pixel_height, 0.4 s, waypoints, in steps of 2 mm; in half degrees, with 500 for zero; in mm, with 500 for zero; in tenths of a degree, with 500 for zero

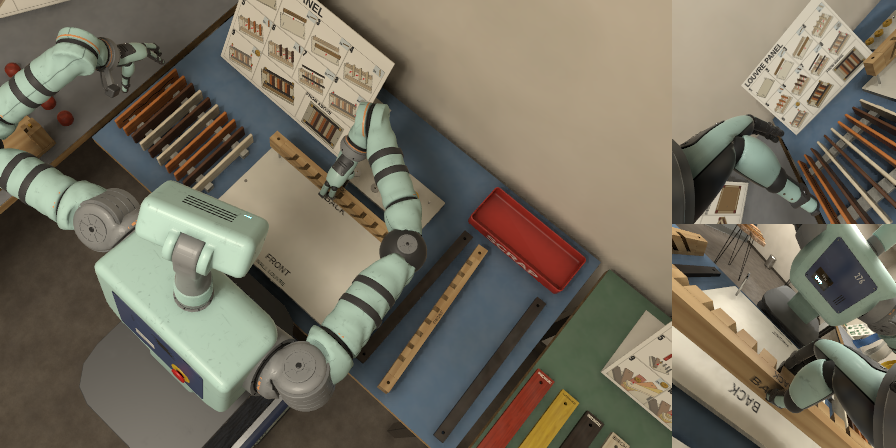R 73 1384 545, -3 100 -7, -70 -7 -71, 19, tips 13 24 104, 17 53 105, 3 57 105. L -349 1244 749, 0 100 0, -67 0 -74, 81, tips 13 10 103, 18 -89 104, 3 -90 105. Base. Camera 2305, 5 95 32, 100 -5 0

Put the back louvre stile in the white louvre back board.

R336190459501501499485t502522492i500493498m501488495 L142073531500500500500 B500500500
